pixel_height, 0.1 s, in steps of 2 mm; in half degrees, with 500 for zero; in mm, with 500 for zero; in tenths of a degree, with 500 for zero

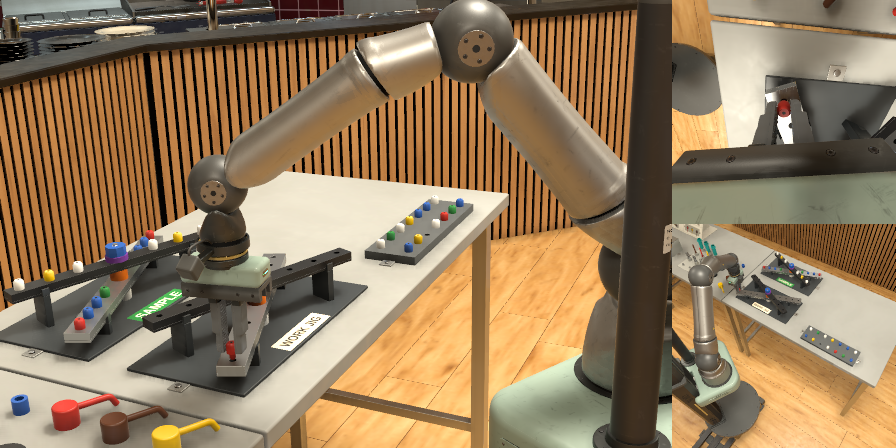R -164 554 1119, 0 100 0, -96 0 28, 15. Base. Camera 1422, -1 33 94, 100 4 0

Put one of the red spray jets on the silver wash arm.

R231344432500500500485 B500500500
